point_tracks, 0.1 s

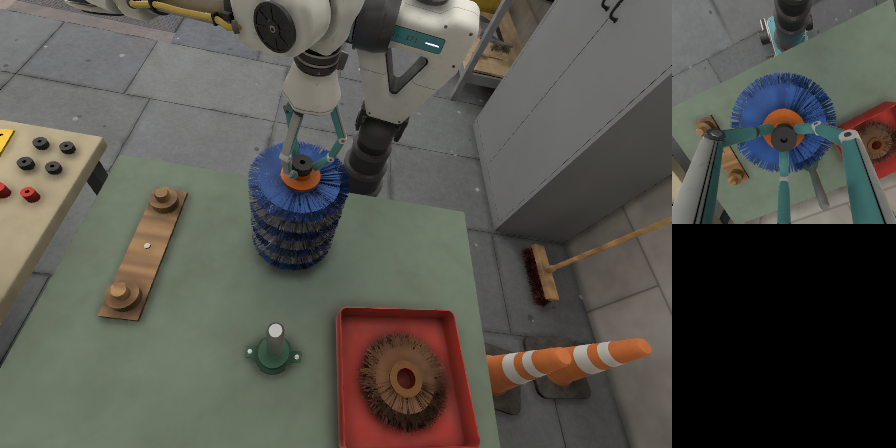R -62 -111 627, -17 52 84, 51 78 -37, 36, tips 0 -23 200, 20 12 200, -23 13 199. Base. Camera 782, 17 -52 -84
0: (308.3, 111.2, 0.526)
1: (294.5, 152.0, 0.638)
2: (309.0, 173.7, 0.617)
3: (0.000, -0.023, 0.200)
4: (0.020, 0.012, 0.200)
5: (-0.023, 0.013, 0.199)
base: (0.000, 0.000, 0.000)

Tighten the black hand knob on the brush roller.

0: (307.8, 111.8, 0.526)
1: (299.3, 155.4, 0.636)
2: (303.3, 171.2, 0.618)
3: (0.000, -0.003, 0.192)
4: (-0.005, -0.004, 0.189)
5: (0.005, -0.003, 0.188)
